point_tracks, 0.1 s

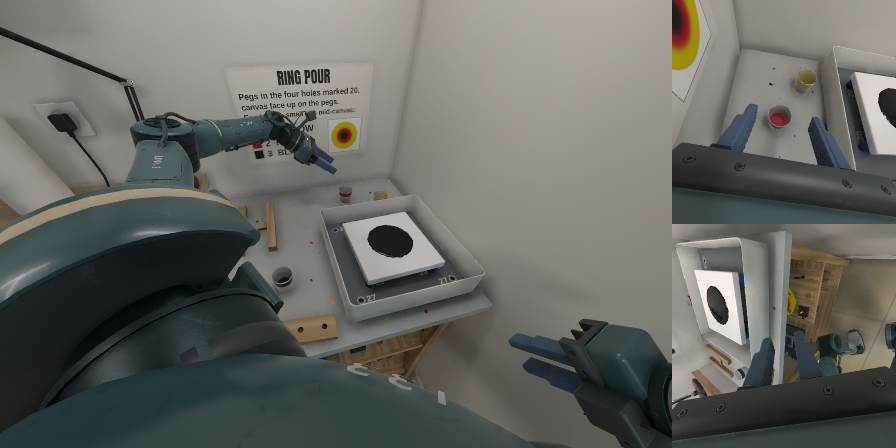R 262 177 303, -18 21 96, 46 88 -11, 26. L -17 -193 728, 78 39 50, 14 66 -74, 64. Base. Head 47 42. Camera 491, 0 -74 -67
0: (673.2, 403.0, 0.188)
1: (519.4, 337.9, 0.306)
2: (538.0, 369.7, 0.301)
10: (298.2, 142.6, 0.668)
11: (331.5, 169.8, 0.697)
12: (328.3, 157.8, 0.759)
base: (0.000, 0.000, 0.000)
head: (0.819, 0.736)

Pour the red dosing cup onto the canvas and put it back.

0: (673.1, 403.1, 0.188)
1: (519.3, 338.1, 0.306)
2: (537.9, 369.8, 0.301)
10: (301.3, 147.8, 0.680)
11: (333.9, 174.4, 0.708)
12: (330.6, 162.2, 0.770)
